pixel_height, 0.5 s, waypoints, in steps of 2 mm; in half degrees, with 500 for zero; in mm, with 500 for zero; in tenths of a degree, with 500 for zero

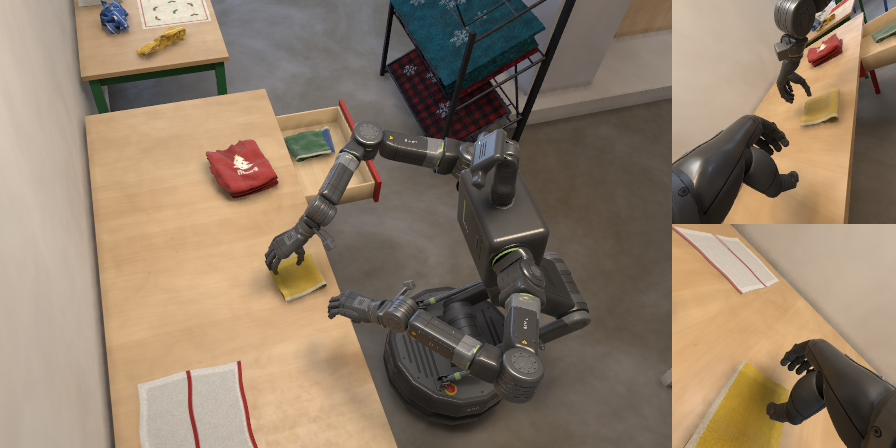R -58 1510 1024, -3 100 -1, -90 -3 -43, 60, tips 15 10 124, 21 84 125, 4 85 125, -13 85 122, -28 86 109. L 116 1451 835, -21 97 13, 82 24 -51, 40, tips 15 -20 124, 21 -74 125, 4 -74 125, -13 -75 122, -28 -76 109. Base. Camera 2383, 5 78 62, 100 -6 0

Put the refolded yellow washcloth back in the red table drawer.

R317254436484499533509t500495500i499505500m500505500r500505500l500506499 L346312466500500500501t500500500i500500500m500500500r500500500l500500500 B500500500
